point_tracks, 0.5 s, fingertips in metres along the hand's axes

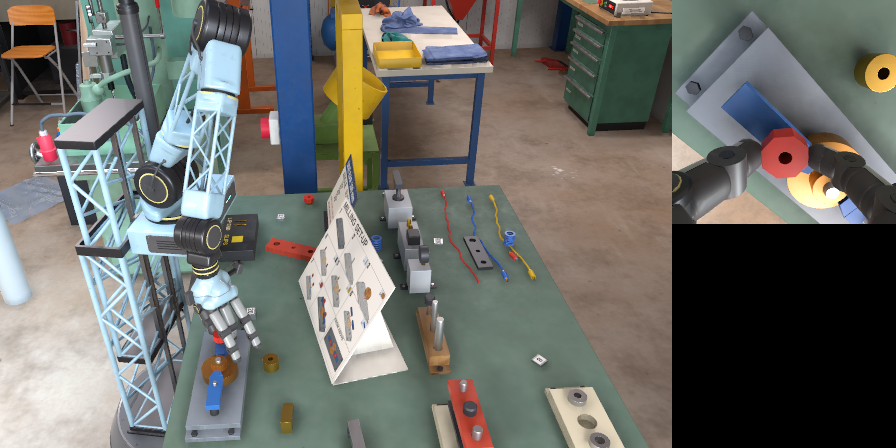R -283 263 1490, 7 87 49, 73 29 -62, 33, tips 0 -29 175, 30 102 173, 0 28 178, -30 102 173. Base. Camera 1103, -2 -85 -53
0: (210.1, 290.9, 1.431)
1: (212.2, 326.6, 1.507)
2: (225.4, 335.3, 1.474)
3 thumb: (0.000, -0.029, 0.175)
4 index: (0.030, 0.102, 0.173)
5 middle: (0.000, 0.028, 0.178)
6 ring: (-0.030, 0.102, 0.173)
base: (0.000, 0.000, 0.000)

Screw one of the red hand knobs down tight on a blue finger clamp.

0: (213.3, 290.4, 1.433)
1: (221.4, 326.2, 1.507)
2: (216.9, 336.0, 1.474)
3 thumb: (0.000, -0.019, 0.172)
4 index: (0.030, 0.098, 0.175)
5 middle: (0.000, 0.012, 0.173)
6 ring: (-0.030, 0.095, 0.177)
